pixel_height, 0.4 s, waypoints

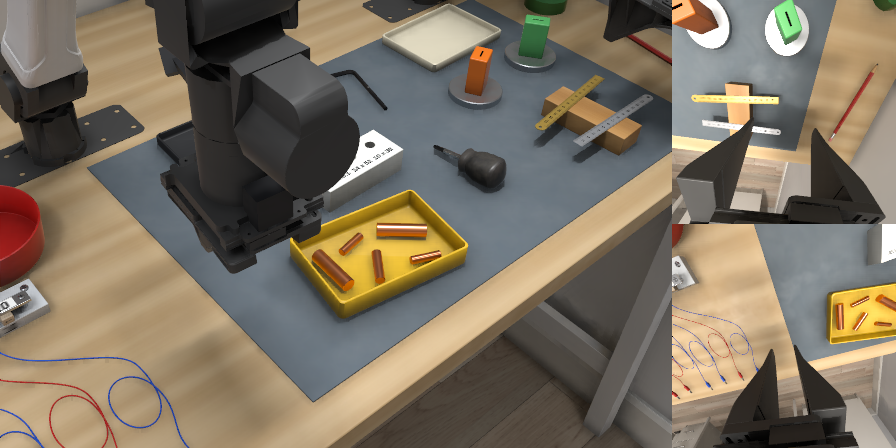R -84 465 475, 1 100 2, 82 -1 57, 26. L 364 476 858, -5 100 5, 78 1 62, 75. Camera 581, 2 69 72, 100 -3 0

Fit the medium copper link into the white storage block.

R288227091472539512499
